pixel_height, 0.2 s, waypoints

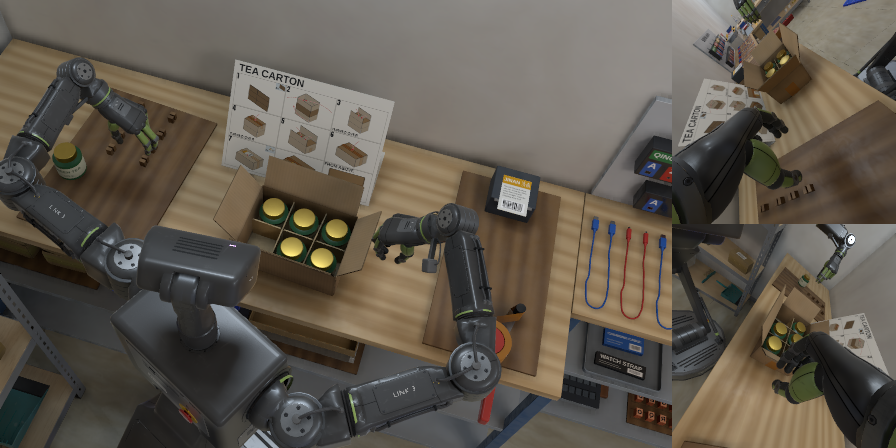R 214 1337 735, 0 100 0, -92 0 39, 18, tips 15 30 125, 21 63 125, 4 63 125, -12 64 121, -28 66 109. L -398 1388 1052, 3 100 3, -95 2 31, 62, tips 15 -8 125, 23 -85 126, 7 -85 126, -10 -40 66, -21 -39 59. Base. Camera 1582, 6 85 52, 100 -7 0

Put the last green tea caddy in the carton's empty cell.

R390256245t500500500i500500500m500500500r500500500l500501500 L092139172497444501500t499501500i501500500m500500500r500500500l500500500 B500500500
